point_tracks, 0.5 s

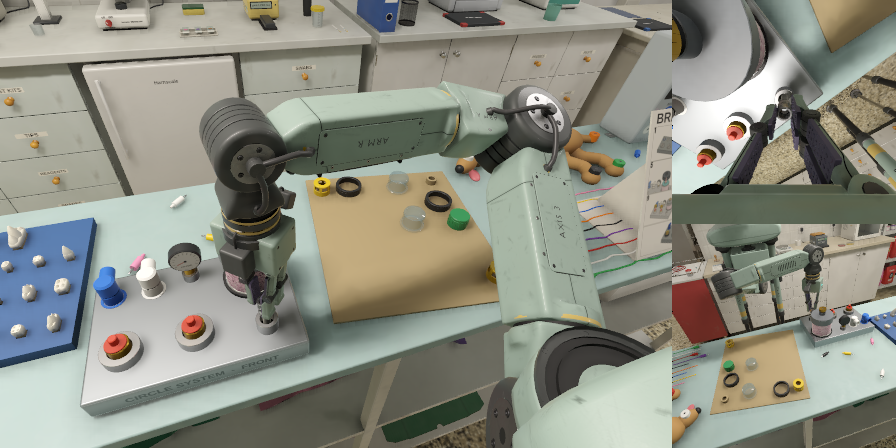R -103 102 519, -6 72 69, 92 31 -24, 18. Base. Camera 558, 5 -72 -69
0: (254.1, 235.9, 0.436)
1: (250.4, 290.4, 0.524)
2: (273.8, 300.0, 0.514)
base: (0.000, 0.000, 0.000)

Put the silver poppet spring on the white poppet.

0: (255.1, 240.8, 0.443)
1: (252.6, 294.3, 0.530)
2: (273.4, 302.9, 0.521)
